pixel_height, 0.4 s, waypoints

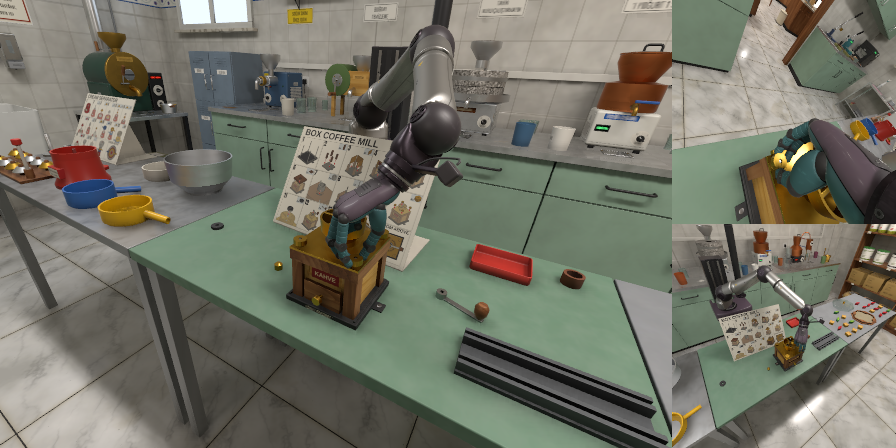R 45 281 443, -1 100 0, -97 -1 -24, 14, tips 10 33 123, 25 62 126, 6 60 124, -10 43 56, -22 42 51. Base. Camera 419, 2 45 89, 100 -4 0

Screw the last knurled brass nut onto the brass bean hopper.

R354255140500448500488t500499500i501501500m500501500r500500500l501500500 B500500500
